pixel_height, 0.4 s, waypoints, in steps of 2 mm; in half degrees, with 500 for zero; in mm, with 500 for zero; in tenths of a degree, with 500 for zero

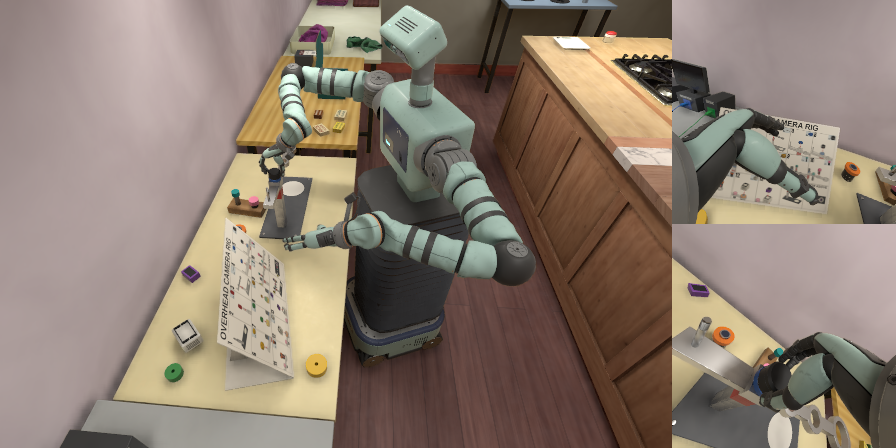R -222 738 1007, -1 100 0, -96 -1 27, 47, tips 13 9 105, 18 69 105, 3 68 105. L -89 660 633, -46 57 68, 83 2 55, 81, tips 13 10 103, 18 -89 104, 3 -89 105. Base. Camera 1762, -1 70 71, 100 1 0

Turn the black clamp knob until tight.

R273171512499453499501t500500500i500500500m500501500 L303234551
